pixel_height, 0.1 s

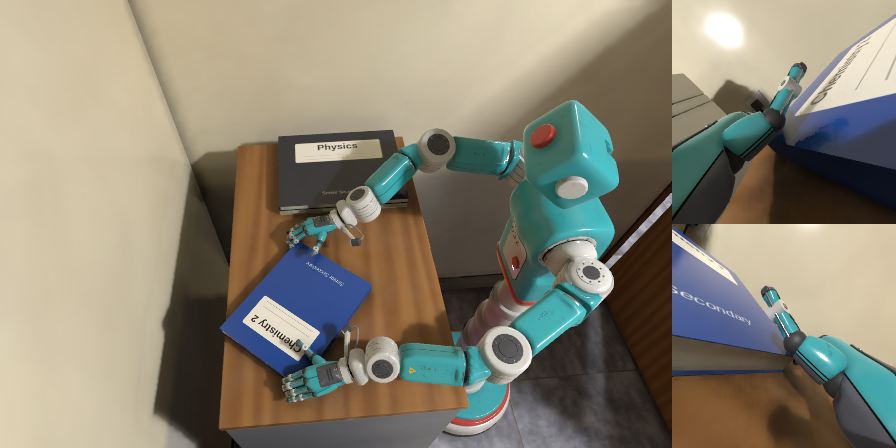R -70 823 536, -42 85 -32, -88 -46 -8, 14, tips 70 41 41, 13 66 82, 3 65 83, -8 65 80, -20 72 66. L -68 826 254, -56 82 5, 78 51 36, 12, tips 70 -41 41, 13 -64 82, 3 -62 83, -8 -62 80, -20 -72 66. Camera 824, 0 81 59, 100 0 0

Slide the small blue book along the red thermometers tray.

R320246002502495492497t499500500i503493503m500500500r500500500l500500500 L302375000500500500498t501500500i502505502m500500500r500500500l500500500
